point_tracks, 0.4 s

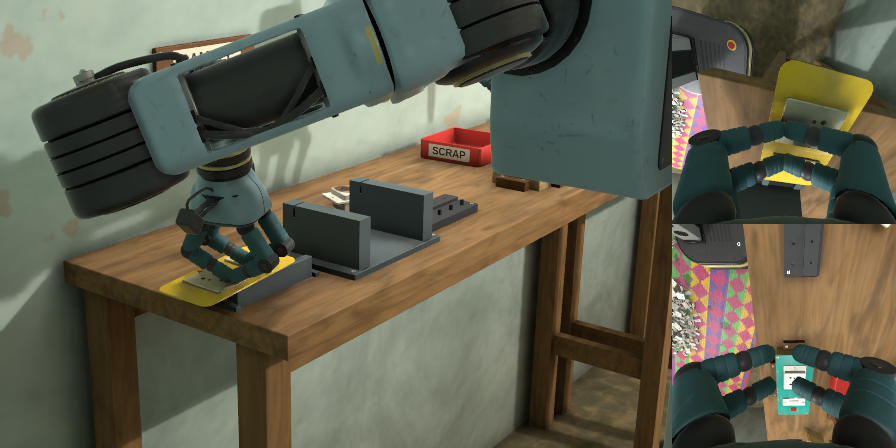R 264 -177 1501, 0 95 31, -79 -19 59, 14, tips 19 -15 109, 19 15 109, -19 15 109, -19 -15 110. L -105 62 1135, 9 89 45, -91 -12 41, 0, tips 19 6 109, 19 -6 109, -19 -5 108, -19 5 108. Base. Camera 434, 0 -95 -31
0: (519.2, 20.7, 1.464)
1: (524.7, 104.6, 1.491)
2: (504.3, 101.8, 1.511)
3: (0.019, -0.015, 0.109)
4: (0.019, 0.015, 0.109)
5: (-0.019, 0.015, 0.109)
6: (-0.019, -0.015, 0.110)
10: (225.9, 181.0, 1.080)
11: (232.7, 277.4, 1.139)
12: (248.3, 280.0, 1.130)
13: (0.019, 0.006, 0.109)
14: (0.019, -0.006, 0.109)
15: (-0.019, -0.005, 0.108)
16: (-0.019, 0.005, 0.108)
base: (0.000, 0.000, 0.000)

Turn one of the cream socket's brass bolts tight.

0: (518.9, 20.7, 1.464)
1: (524.4, 104.6, 1.491)
2: (504.2, 101.8, 1.511)
5: (-0.019, 0.016, 0.109)
10: (229.9, 183.1, 1.077)
11: (251.0, 281.7, 1.129)
12: (249.8, 289.2, 1.110)
13: (0.019, -0.006, 0.099)
14: (0.019, 0.011, 0.093)
15: (-0.019, 0.011, 0.094)
16: (-0.019, -0.011, 0.093)
